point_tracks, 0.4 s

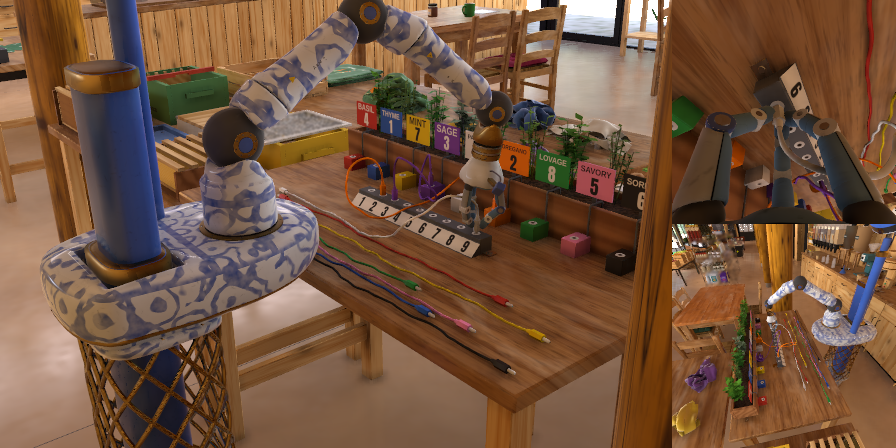R 297 -7 1624, -9 90 44, -94 -21 25, 4, tips 0 -20 145, 5 2 145, -4 0 144. Base. Camera 1505, -4 -92 -38
0: (481.8, 168.5, 1.571)
1: (477.6, 221.2, 1.621)
2: (466.7, 218.8, 1.627)
3: (0.000, -0.020, 0.145)
4: (0.005, 0.002, 0.145)
5: (-0.004, 0.000, 0.144)
base: (0.000, 0.000, 0.000)

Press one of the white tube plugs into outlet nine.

0: (481.9, 174.2, 1.575)
1: (486.0, 228.4, 1.620)
2: (458.5, 222.4, 1.635)
3: (0.000, 0.009, 0.128)
4: (-0.032, -0.019, 0.104)
5: (0.034, -0.017, 0.100)
